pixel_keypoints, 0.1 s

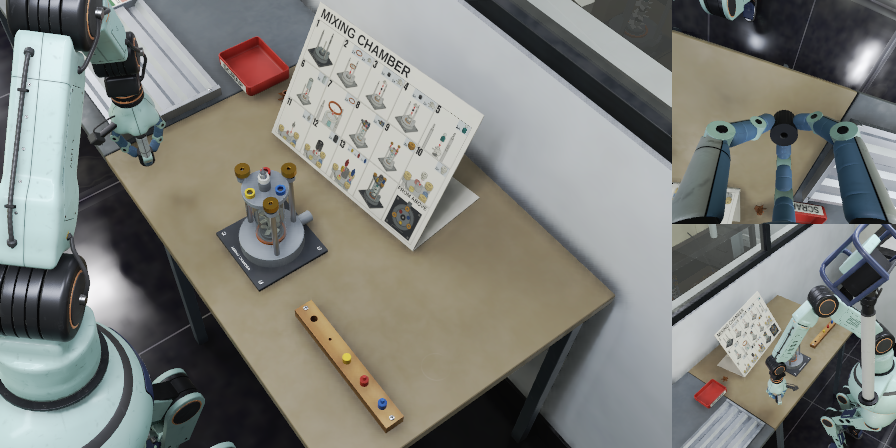R -378 -142 1548, 1 59 80, -38 -74 55, 25, tips 0 -20 146, 17 10 146, -18 10 146. Base. Camera 1235, -1 -59 -81

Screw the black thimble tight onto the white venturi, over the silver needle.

R306311464324386469316373462t500507497i490494495m511494494 B500500500
